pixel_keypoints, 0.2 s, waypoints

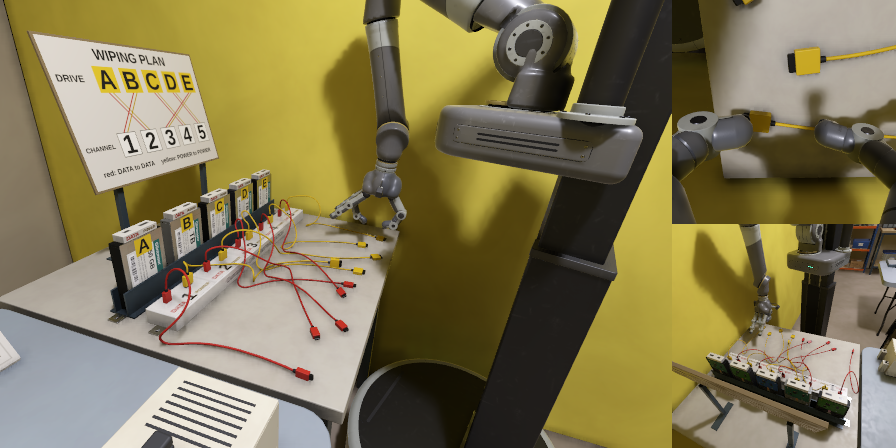R 117 2 1023, -13 89 44, -95 -24 19, 46, tips 0 -36 158, 30 125 157, 0 33 160, -30 125 157. Base. Camera 454, 8 -92 -39

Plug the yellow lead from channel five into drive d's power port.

R551445520555502517532493525t500500500i500501500m500500500r500500500 B500500500
